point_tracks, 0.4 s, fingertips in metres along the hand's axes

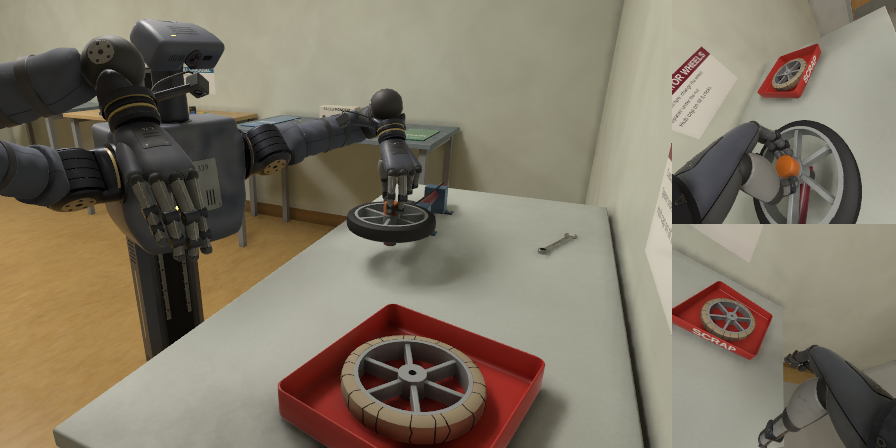R -196 10 587, 0 94 35, 66 26 -70, 96, tips 15 -12 123, 21 106 124, 4 106 125, -13 107 122, -28 104 102. L 117 -40 993, 0 94 34, -21 -34 92, 27, tips 16 -24 124, 26 -65 125, 7 -67 125, -10 -43 56, -22 -42 51. Base. Camera 434, 0 -94 -35
0: (166.6, 135.0, 0.545)
1: (159.7, 219.5, 0.627)
2: (199.9, 244.7, 0.546)
3 thumb: (0.015, -0.012, 0.123)
4 index: (0.021, 0.106, 0.124)
5 middle: (0.004, 0.106, 0.125)
6 ring: (-0.013, 0.107, 0.122)
7 little: (-0.028, 0.104, 0.102)
10: (392.8, 148.0, 0.952)
11: (386.7, 201.0, 1.015)
12: (393.8, 207.7, 0.972)
13 thumb: (0.016, -0.024, 0.124)
14 index: (0.026, -0.065, 0.125)
15 middle: (0.007, -0.067, 0.125)
16 ring: (-0.010, -0.043, 0.056)
17 little: (-0.022, -0.042, 0.051)
base: (0.000, 0.000, 0.000)

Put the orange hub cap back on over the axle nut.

0: (166.5, 134.7, 0.545)
1: (159.6, 219.3, 0.627)
2: (199.7, 244.4, 0.546)
10: (392.8, 148.1, 0.952)
11: (385.0, 199.5, 1.026)
12: (395.7, 209.6, 0.961)
13 thumb: (0.015, -0.014, 0.124)
14 index: (0.024, -0.079, 0.125)
15 middle: (0.007, -0.080, 0.125)
16 ring: (-0.010, -0.041, 0.061)
17 little: (-0.021, -0.040, 0.056)
